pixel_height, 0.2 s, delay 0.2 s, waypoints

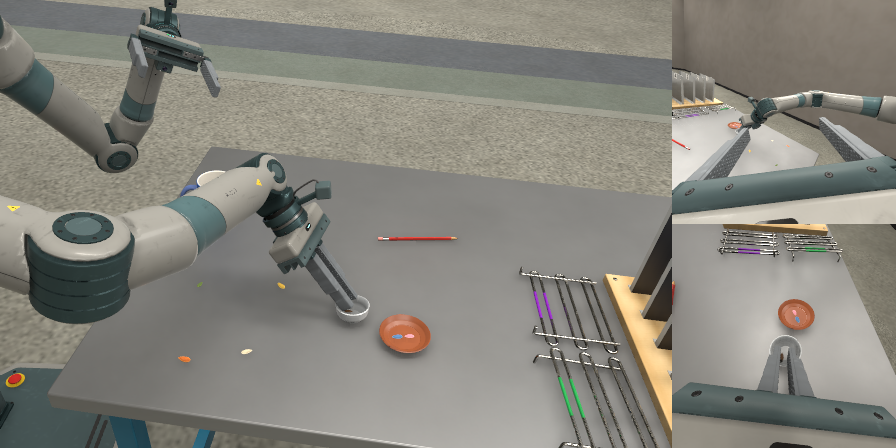R 56 663 700, 59 79 -18, -30 0 -95, 13. L -271 400 998, 37 9 -92, -84 -38 -38, 128. Camera 703, 3 58 81, 100 -6 0

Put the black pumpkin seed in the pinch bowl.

R349297045500500500500 L179079303500500500500
